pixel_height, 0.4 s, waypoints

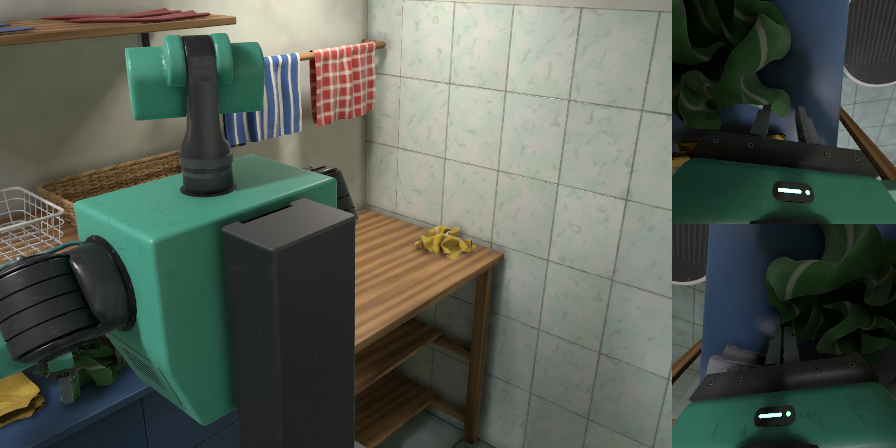R -504 879 1296, -4 100 1, -98 -4 17, 2. L -590 872 1167, -1 100 3, 45 3 -89, 35. Base. Camera 894, 0 38 92, 100 0 0

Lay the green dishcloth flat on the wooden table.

R124361010500500500499 L067393015 B500500500
